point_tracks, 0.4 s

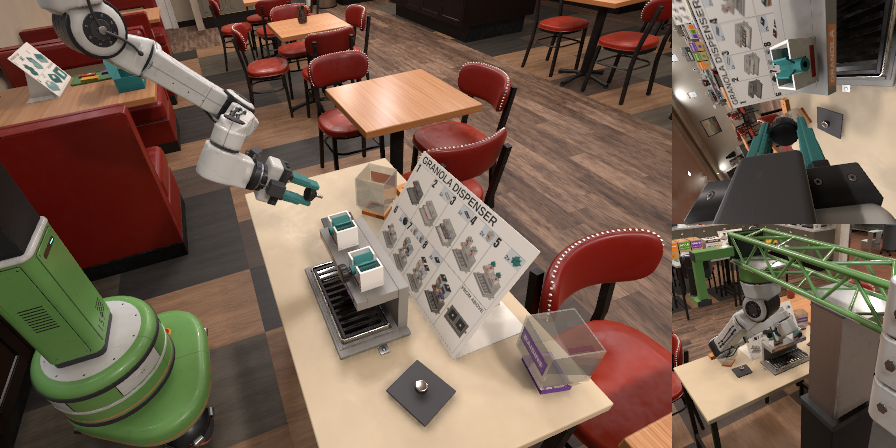R -65 -75 939, 82 24 52, -48 78 40, 36. Base. Camera 1549, -9 -77 -63
0: (262.1, 176.9, 0.877)
1: (313.3, 182.1, 0.928)
2: (302.7, 201.2, 0.951)
base: (0.000, 0.000, 0.000)

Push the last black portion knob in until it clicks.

0: (246.6, 235.5, 0.888)
1: (298.0, 219.3, 0.907)
2: (298.4, 234.5, 0.934)
